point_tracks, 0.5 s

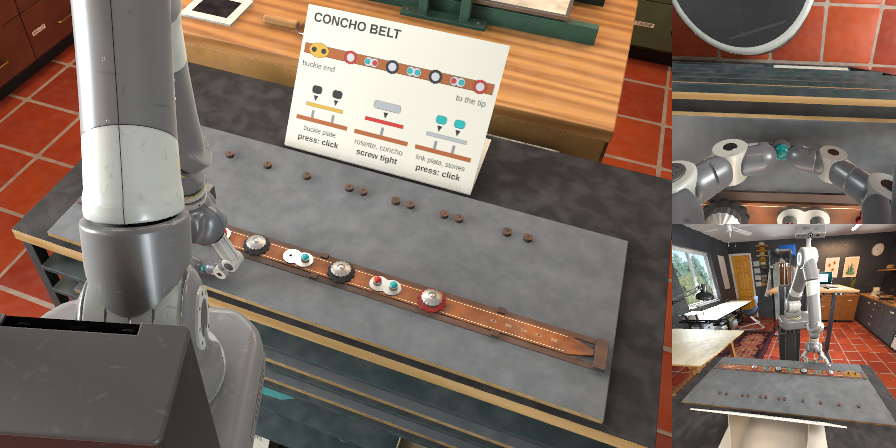R -238 79 1207, -1 69 73, -92 -28 26, 8, tips 0 -19 158, 30 111 168, 0 13 160, -30 115 165. Base. Camera 958, 1 -69 -73
0: (192.8, 220.8, 1.120)
1: (209.5, 269.0, 1.203)
2: (195.9, 264.3, 1.211)
3: (0.000, -0.019, 0.158)
4: (0.030, 0.111, 0.168)
5: (0.000, 0.013, 0.160)
6: (-0.030, 0.115, 0.165)
base: (0.000, 0.000, 0.000)

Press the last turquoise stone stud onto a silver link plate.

0: (201.7, 203.7, 1.096)
1: (215.7, 253.9, 1.180)
2: (206.8, 249.5, 1.187)
3: (0.000, -0.012, 0.155)
4: (0.030, 0.104, 0.172)
5: (0.000, 0.003, 0.155)
6: (-0.030, 0.102, 0.173)
